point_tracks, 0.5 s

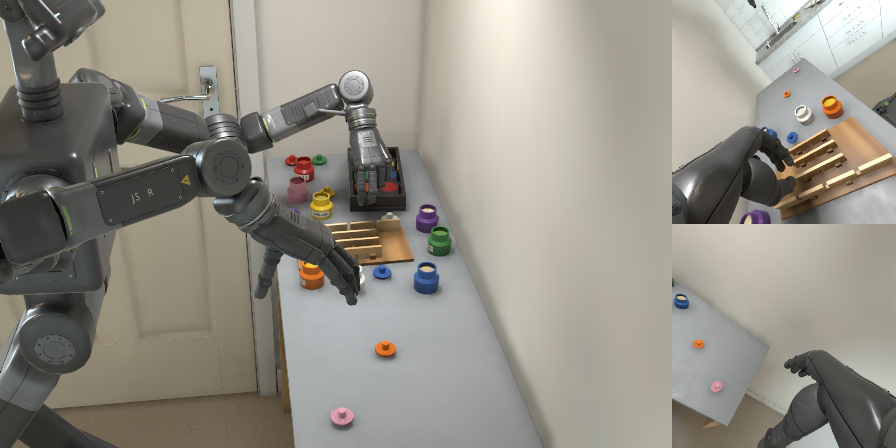R -41 86 1163, 1 85 53, 100 -4 6, 96, tips 15 -12 123, 21 106 124, 4 106 125, -13 107 122, -28 104 102. L 57 -59 1824, 2 88 47, -24 -45 86, 12, tips 15 -33 124, 24 -60 126, 6 -61 125, -10 -40 66, -22 -39 59. Base. Camera 1030, -1 -85 -53
0: (301.7, 210.7, 1.099)
1: (260.5, 289.7, 1.160)
2: (347.5, 285.5, 1.166)
3: (0.015, -0.012, 0.123)
4: (0.021, 0.106, 0.124)
5: (0.004, 0.106, 0.125)
6: (-0.013, 0.107, 0.122)
7: (-0.028, 0.104, 0.102)
10: (361.9, 141.5, 1.767)
11: (360.4, 191.4, 1.837)
12: (364.6, 197.9, 1.810)
13: (0.015, -0.033, 0.124)
14: (0.024, -0.060, 0.126)
15: (0.006, -0.061, 0.125)
16: (-0.010, -0.040, 0.066)
17: (-0.022, -0.039, 0.059)
base: (0.000, 0.000, 0.000)

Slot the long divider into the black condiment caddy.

0: (301.8, 210.8, 1.099)
1: (260.4, 289.7, 1.160)
2: (347.4, 285.6, 1.166)
10: (359.4, 155.8, 1.798)
11: (358.4, 204.5, 1.868)
12: (360.9, 211.2, 1.840)
14: (0.024, -0.061, 0.126)
17: (-0.021, -0.039, 0.059)
